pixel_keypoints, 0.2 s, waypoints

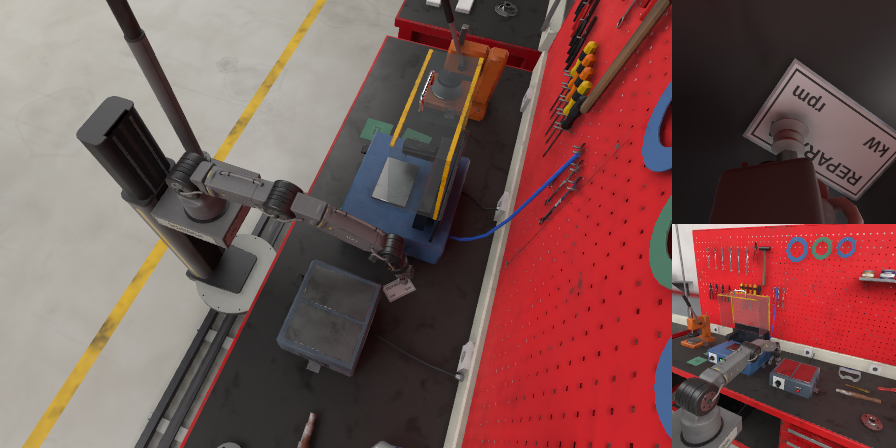R 231 195 1353, 33 60 72, -28 80 -54, 40. Base. Camera 1293, -1 -47 -88

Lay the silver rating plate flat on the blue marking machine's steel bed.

R558551504566564508562588511 B500500500
